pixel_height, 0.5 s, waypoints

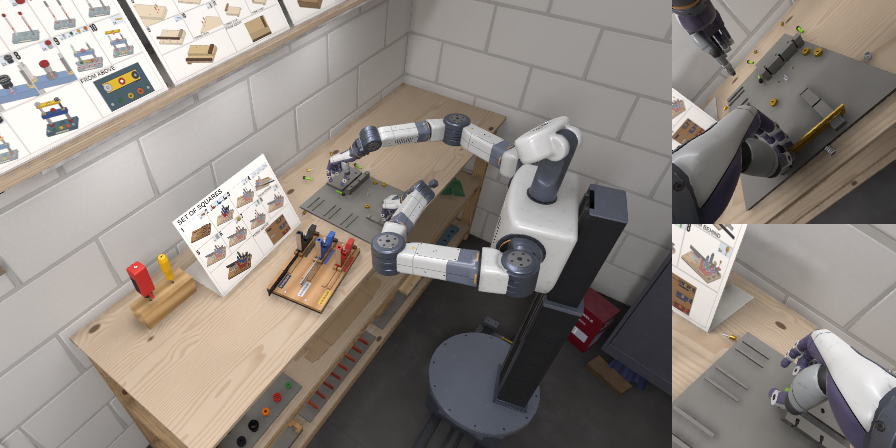R -4 1151 1419, -12 97 -23, -89 0 45, 20, tips 15 22 124, 15 71 125, 6 44 74, -10 40 66, -21 39 59. L 210 1212 1273, -1 100 1, 70 1 -71, 0, tips 15 -41 124, 21 -56 126, 4 -54 125, -13 -50 122, -28 -51 109. Base. Camera 1253, 0 70 72, 100 1 0

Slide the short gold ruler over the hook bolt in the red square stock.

R336180102501500499501t500499500i500500500m500500499r500500500l500500500 L394213061499500499500t501490497i499508498m500502499r500502499l500501499
